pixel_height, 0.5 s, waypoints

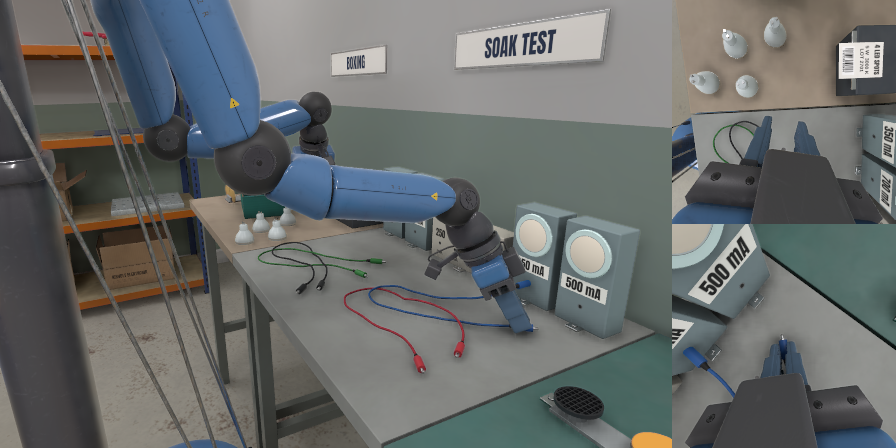R 289 371 658, 48 87 -12, -25 0 -97, 10. L -66 261 1125, -8 94 33, 97 0 23, 34. Base. Camera 392, -1 29 96, 100 2 0

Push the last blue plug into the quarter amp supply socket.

R497275078500481500490 L312192132500535500500 B500500500
